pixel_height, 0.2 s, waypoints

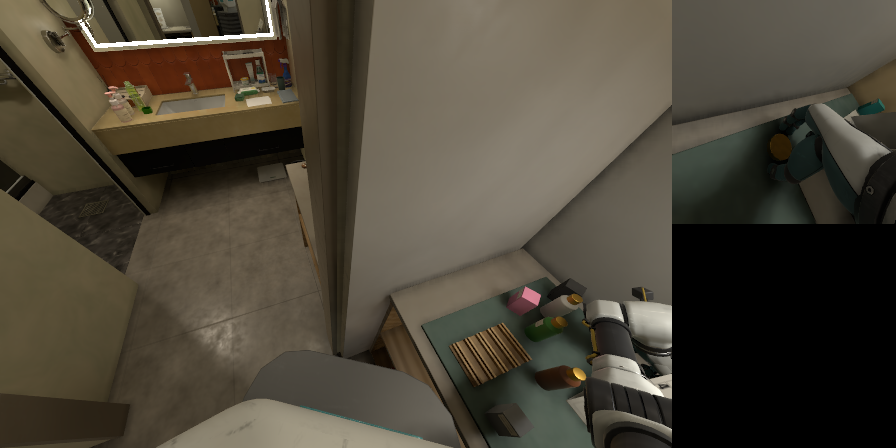R 765 691 115, 0 100 0, 83 0 -56, 57, tips 15 11 124, 23 83 125, 7 83 125, -10 40 66, -21 40 59. Base. Camera 719, 0 75 66, 100 0 0

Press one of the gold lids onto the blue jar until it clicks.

R626363027500500500501t500501500i501500500m500500500l500500500 B500500500
